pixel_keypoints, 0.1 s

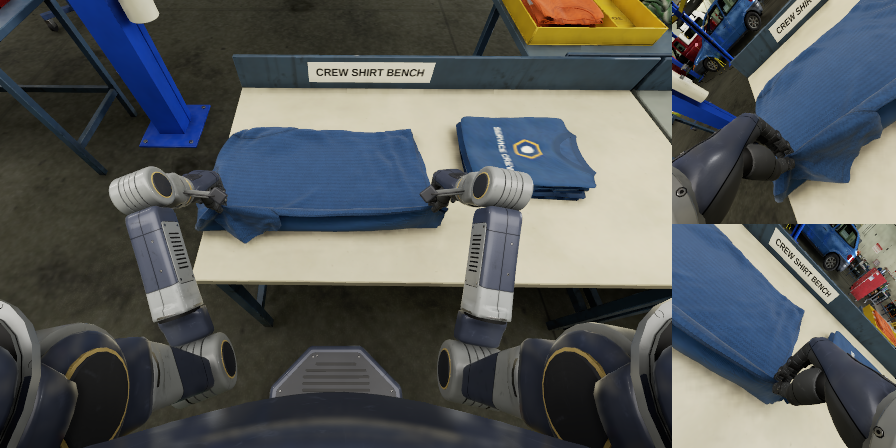R 240 -47 699, 0 51 86, -9 -86 50, 0, tips 16 38 126, 21 53 126, 5 53 126, -13 47 122, -27 49 110. L -282 -45 697, 1 50 86, -9 86 -50, 0, tips 16 -39 125, 22 -54 126, 6 -52 126, -12 -47 122, -28 -49 109. Base. Head 0 60. Camera 685, 0 -50 -87

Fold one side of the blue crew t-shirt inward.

R611414529596467525594457525t504542477i497476489m499488494r500500500l500500500 L367416530385470523388457528t504459477i497522489m499513493r500500500l500500500 B500500500
